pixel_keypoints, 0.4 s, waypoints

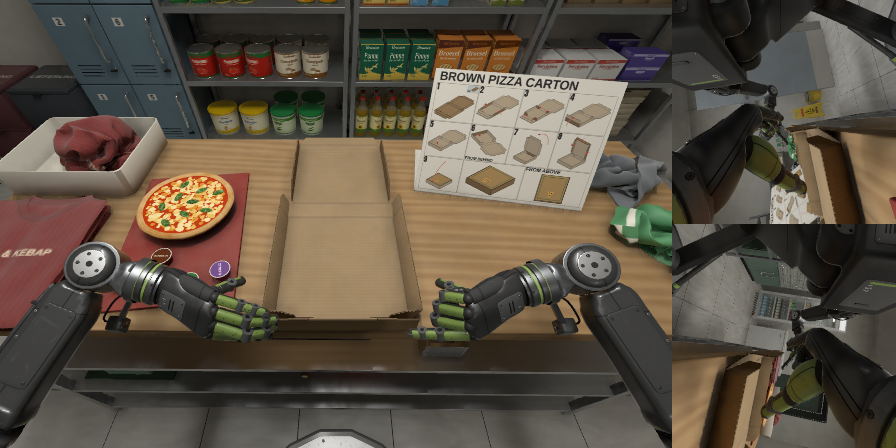R 154 137 512, -74 2 68, -57 53 -63, 72, tips 15 -12 123, 16 106 124, 6 44 76, -10 40 67, -21 39 59. L -138 134 512, 74 2 67, -56 -53 63, 96, tips 15 12 123, 21 -106 124, 4 -106 125, -12 -107 122, -28 -105 102. Base. Head 0 49. Camera 577, 0 -66 -75

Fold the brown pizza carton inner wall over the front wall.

R672642503603587516577660487t500500500i505500500m497556550r496561557l492560546 L337637500403584500431657500t500500500i499500500m500500501r499500500l499500500 B500500500 E501499
